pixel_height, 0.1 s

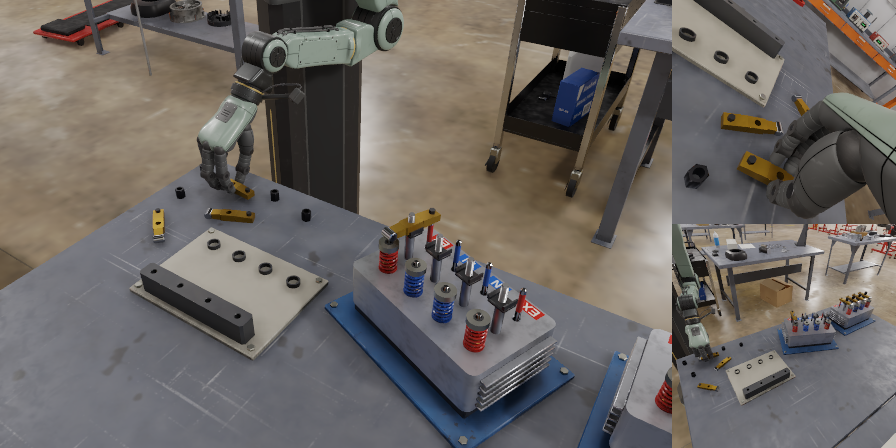R -215 670 1018, -3 100 -2, -65 -4 -76, 15, tips 19 38 148, 31 71 150, 8 73 149, -13 49 73. Base. Camera 703, 0 61 79, 100 1 0

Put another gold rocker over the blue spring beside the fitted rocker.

R242179055500489499485t502515496i499492497m500494497r500501498 B500500500
